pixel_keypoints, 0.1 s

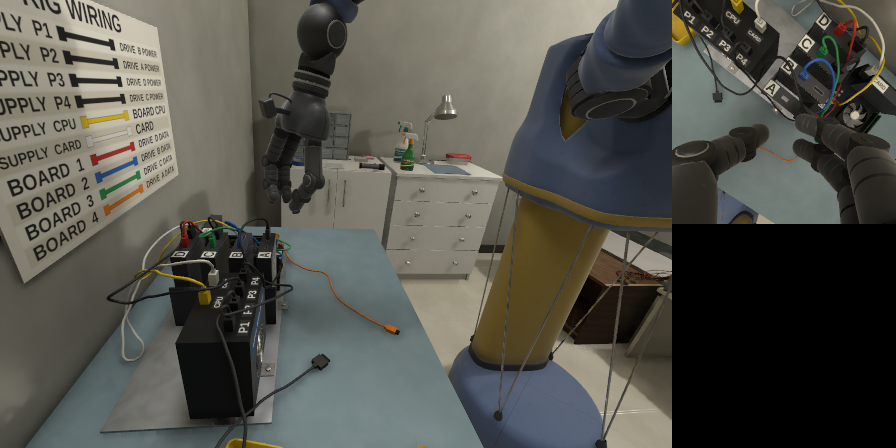R -88 -52 548, -25 91 33, -64 -42 64, 26, tips 0 -28 176, 15 21 178, -15 21 178. Base. Camera 1231, 7 -91 -41

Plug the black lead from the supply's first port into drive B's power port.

R451363519449465537437456519t500508499i500497499m500497499 B500500500
